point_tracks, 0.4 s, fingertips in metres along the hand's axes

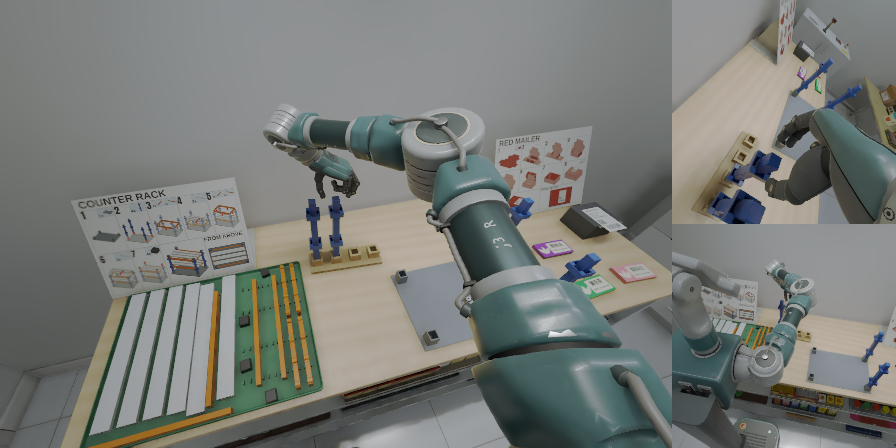R -2 -83 698, 0 69 72, 98 -13 12, 51, tips 15 14 124, 24 80 126, 7 80 126, -10 40 66, -21 38 59. Base. Head -15 46. Camera 1606, 0 -69 -72
0: (334.2, 151.6, 0.611)
1: (321.0, 193.2, 0.693)
2: (347.5, 190.2, 0.702)
3 thumb: (0.015, 0.014, 0.124)
4 index: (0.024, 0.080, 0.126)
5 middle: (0.007, 0.080, 0.126)
6 ring: (-0.010, 0.040, 0.066)
7 little: (-0.021, 0.038, 0.059)
base: (0.000, 0.000, 0.000)
head: (-0.257, 0.803)

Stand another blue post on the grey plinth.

0: (334.5, 168.1, 0.646)
1: (321.9, 205.9, 0.729)
2: (347.2, 202.8, 0.737)
3 thumb: (0.015, 0.013, 0.124)
6 ring: (-0.010, 0.040, 0.065)
7 little: (-0.021, 0.039, 0.059)
